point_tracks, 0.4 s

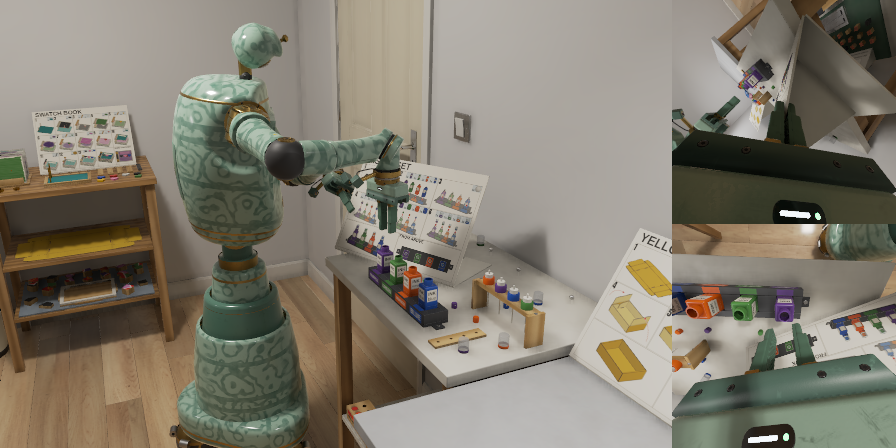R 132 7 1595, 4 94 33, -60 -25 76, 24. L 47 -46 1865, 38 74 -55, 61 25 76, 3. Base. Camera 691, -3 -94 -33
0: (386.1, 180.5, 1.555)
1: (392.2, 227.8, 1.578)
2: (381.0, 223.5, 1.612)
10: (335.5, 179.5, 1.931)
11: (353.0, 208.6, 1.874)
12: (348.6, 206.6, 1.857)
base: (0.000, 0.000, 0.000)

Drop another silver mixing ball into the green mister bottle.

0: (386.0, 180.5, 1.555)
1: (392.2, 227.7, 1.578)
2: (381.0, 223.5, 1.612)
10: (334.8, 179.6, 1.931)
11: (351.9, 209.1, 1.873)
12: (347.7, 207.1, 1.857)
